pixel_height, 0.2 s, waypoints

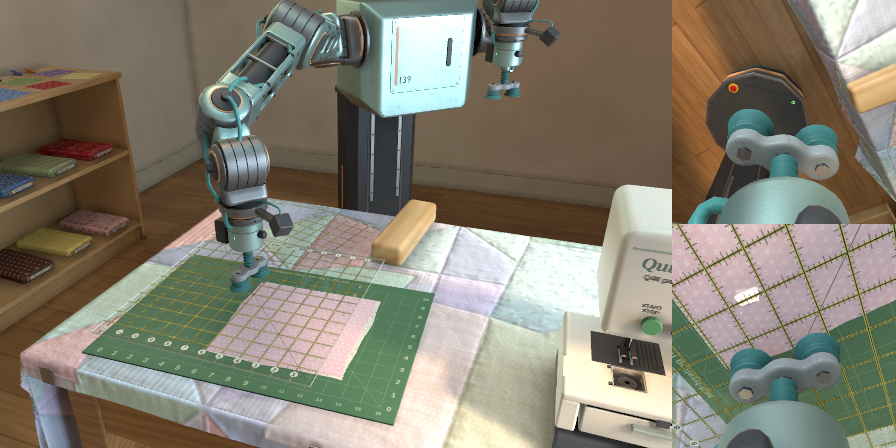R -136 455 752, 1 100 0, -50 0 -87, 0. L 325 261 1118, 0 100 0, -91 0 -41, 40. Camera 510, 0 43 90, 100 1 0

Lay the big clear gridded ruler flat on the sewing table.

R248269072500500500500 L501095248
